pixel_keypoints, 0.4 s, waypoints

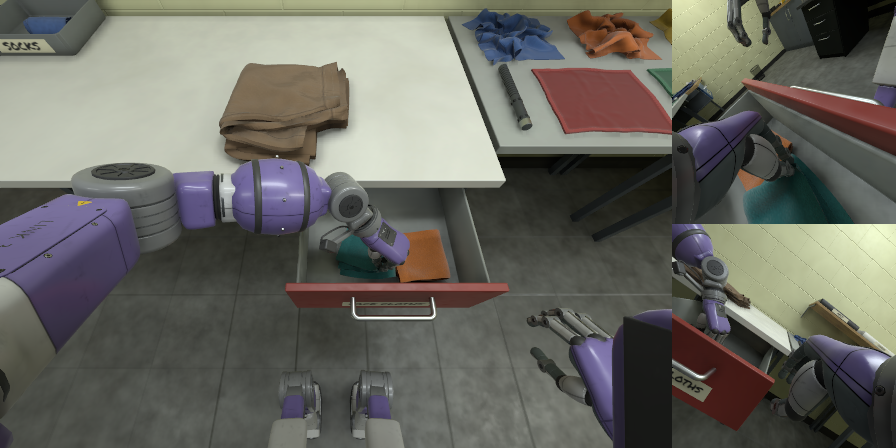R 312 176 398, 0 0 100, 0 -100 0, 32, tips 15 24 124, 21 70 125, 4 70 125, -12 70 121. L 104 91 590, 0 47 88, -93 -32 17, 0, tips 15 -39 125, 22 -52 126, 3 -48 124, -13 -47 121. Base. Head 0 62. Camera 1252, 0 -47 -88

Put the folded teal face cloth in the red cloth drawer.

R787745501701692501701647500t500499500i500501500m500500500r500501500 L562528483545559486555561487t506457475i497527486m502510495 B500500500
